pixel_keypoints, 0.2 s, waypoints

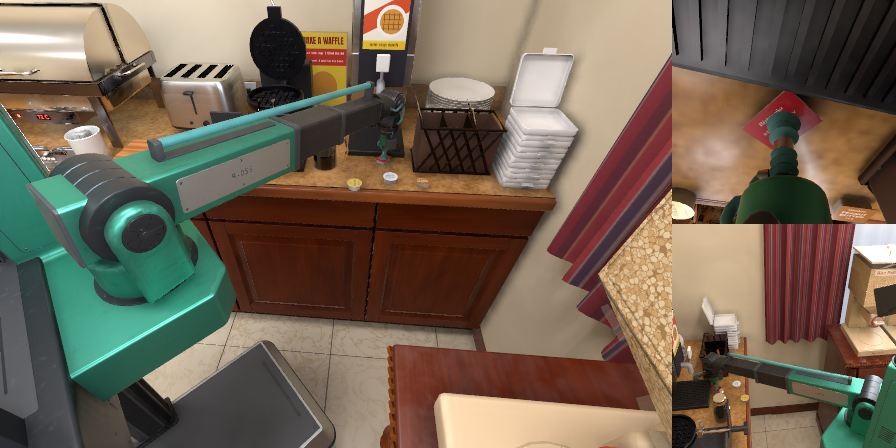R 163 -224 1109, 0 73 68, 92 -26 28, 0. Camera 1474, 0 -73 -68

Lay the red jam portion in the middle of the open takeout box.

R551340484
